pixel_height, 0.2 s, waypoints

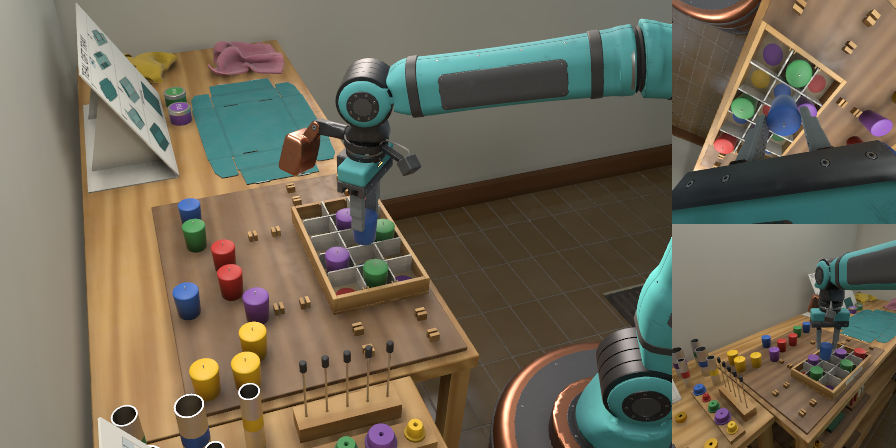R 41 689 941, 0 100 0, -47 0 -89, 42. Camera 827, -1 60 80, 100 1 0

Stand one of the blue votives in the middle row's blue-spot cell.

R365213138501499500497
